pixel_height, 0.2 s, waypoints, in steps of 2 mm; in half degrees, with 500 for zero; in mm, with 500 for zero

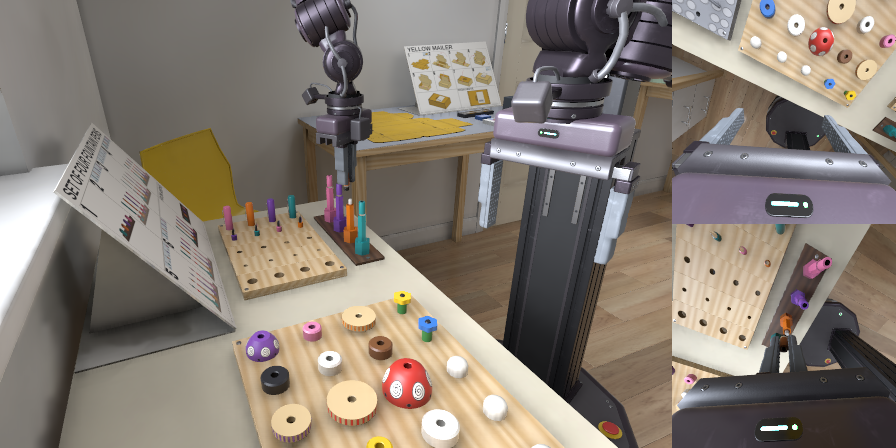R 10 271 808, 0 100 0, 62 0 78, 11. L 207 206 417, 0 100 0, -69 0 73, 110. Camera 1133, -1 42 91, 100 3 0

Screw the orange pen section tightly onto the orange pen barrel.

R349181426500500500489 L540230464500500500500
